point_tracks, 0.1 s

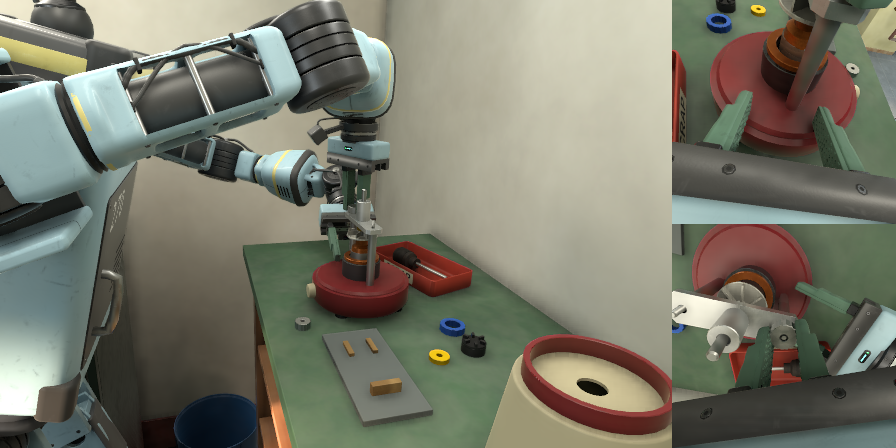R 35 -35 879, -4 95 30, -70 -24 68, 22. L 36 57 932, 14 70 -70, -98 2 -18, 59. Base. Camera 399, 3 -95 -30
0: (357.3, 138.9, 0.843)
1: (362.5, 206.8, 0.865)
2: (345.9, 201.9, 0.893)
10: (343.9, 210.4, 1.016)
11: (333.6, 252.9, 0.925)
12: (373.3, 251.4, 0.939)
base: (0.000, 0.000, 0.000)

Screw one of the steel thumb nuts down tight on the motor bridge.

0: (357.1, 138.8, 0.842)
1: (355.7, 205.7, 0.870)
2: (352.3, 202.8, 0.888)
10: (343.3, 213.3, 1.018)
11: (332.9, 257.0, 0.928)
12: (372.4, 255.2, 0.942)
